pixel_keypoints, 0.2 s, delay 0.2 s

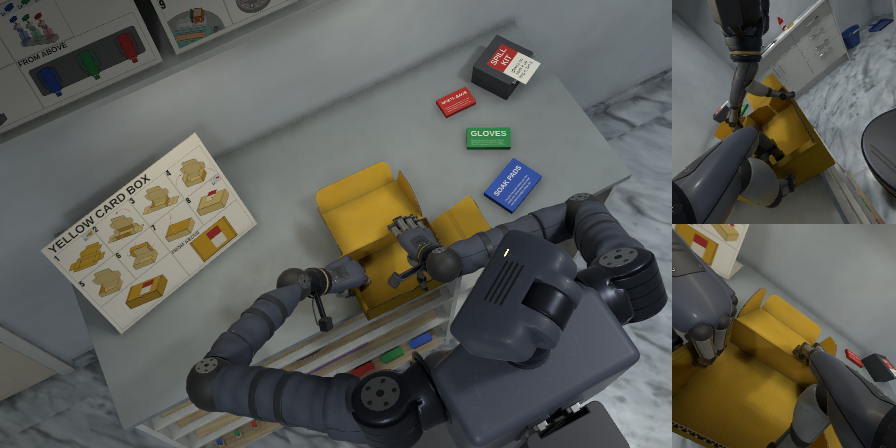R 167 81 1731, 2 40 92, -40 -83 37, 96, tips 15 -37 106, 21 130 107, 4 131 108, -12 131 104, -31 125 83. L 49 153 1725, 20 33 92, -87 50 1, 3, tips 16 -34 123, 17 -58 123, 6 -46 66, -10 -41 61, -22 -40 55. Base. Camera 2530, -9 -41 -91

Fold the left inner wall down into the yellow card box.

R574521504581583503559521504t499506504i500500500m499488505r500501500l500501500 L509577504517600503522595503t500495499i501503499m500500501r500500499l500500499 B500500500
